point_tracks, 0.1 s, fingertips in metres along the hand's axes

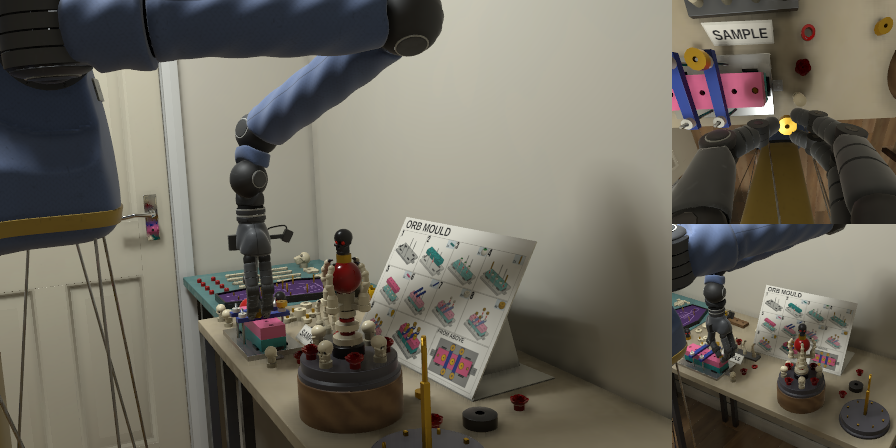R -163 170 1474, 5 99 13, 28 11 -95, 13, tips 0 -17 176, 15 17 178, -15 19 177. Base. Camera 505, -5 -99 -15
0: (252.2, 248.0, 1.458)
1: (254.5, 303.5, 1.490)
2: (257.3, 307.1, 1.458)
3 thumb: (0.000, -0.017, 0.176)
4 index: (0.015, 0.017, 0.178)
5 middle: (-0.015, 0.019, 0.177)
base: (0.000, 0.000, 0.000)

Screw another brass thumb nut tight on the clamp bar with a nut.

0: (248.3, 243.5, 1.476)
1: (249.5, 299.4, 1.499)
2: (255.2, 300.7, 1.485)
3 thumb: (0.000, -0.008, 0.172)
4 index: (0.015, 0.009, 0.175)
5 middle: (-0.015, 0.012, 0.175)
